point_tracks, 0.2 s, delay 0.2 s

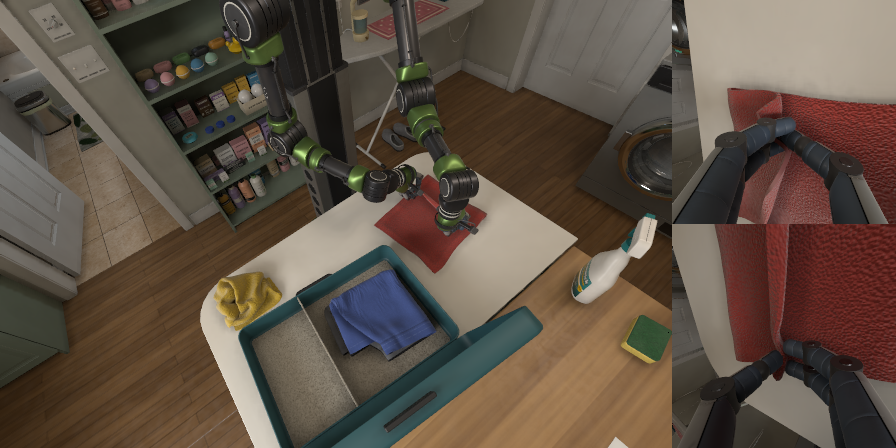R 278 -120 1110, 53 21 82, -59 79 18, 0, tips 0 -9 145, 12 8 146, -12 7 146. L 386 3 1001, 53 20 82, -59 79 19, 0, tips 0 4 144, 12 2 144, -12 -3 146. Base. Camera 895, -13 -58 -81
0: (402.4, 177.3, 1.011)
1: (416.3, 186.2, 1.108)
2: (412.7, 190.9, 1.112)
3: (0.000, -0.009, 0.145)
4: (0.012, 0.008, 0.146)
5: (-0.012, 0.007, 0.146)
10: (448.7, 215.6, 0.902)
11: (455.6, 226.5, 1.003)
12: (459.8, 221.5, 0.999)
13: (0.000, 0.004, 0.144)
14: (0.012, 0.002, 0.144)
15: (-0.012, -0.003, 0.146)
base: (0.000, 0.000, 0.000)

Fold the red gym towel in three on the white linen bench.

0: (400.7, 179.3, 1.014)
1: (415.0, 187.6, 1.110)
2: (411.5, 192.2, 1.114)
3: (0.000, 0.025, 0.123)
4: (0.012, -0.019, 0.132)
5: (-0.012, -0.018, 0.132)
10: (446.8, 218.5, 0.904)
11: (454.4, 228.5, 1.005)
12: (458.6, 223.4, 1.001)
13: (0.000, -0.026, 0.123)
14: (0.012, 0.020, 0.132)
15: (-0.012, 0.023, 0.131)
